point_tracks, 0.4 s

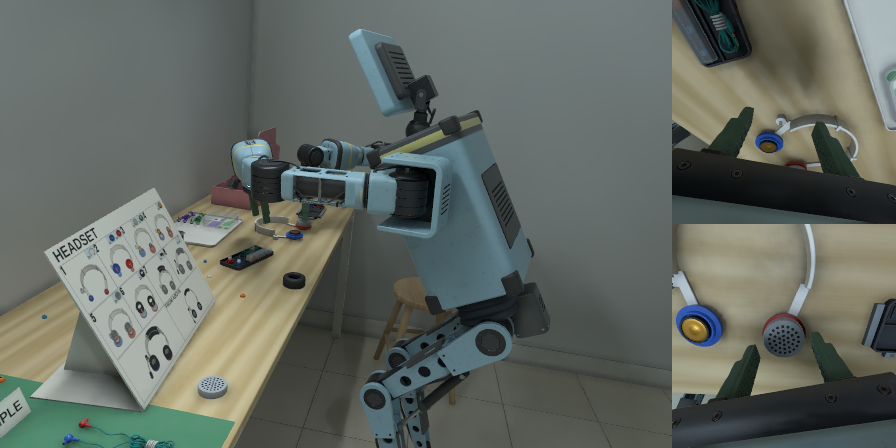R -109 -35 1834, -11 95 29, -11 -30 95, 60. L -237 -26 1656, 9 91 41, -55 -30 78, 70. Base. Camera 586, 10 -95 -30
0: (307.0, 179.7, 1.799)
1: (304.4, 216.4, 1.796)
2: (303.3, 209.9, 1.872)
10: (254.1, 179.0, 1.607)
11: (253.9, 210.7, 1.691)
12: (266.3, 218.8, 1.621)
base: (0.000, 0.000, 0.000)

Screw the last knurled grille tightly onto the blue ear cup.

0: (307.9, 168.6, 1.787)
1: (305.3, 205.6, 1.785)
2: (304.1, 199.5, 1.860)
10: (250.8, 186.6, 1.511)
11: (249.7, 220.3, 1.593)
12: (262.9, 229.2, 1.524)
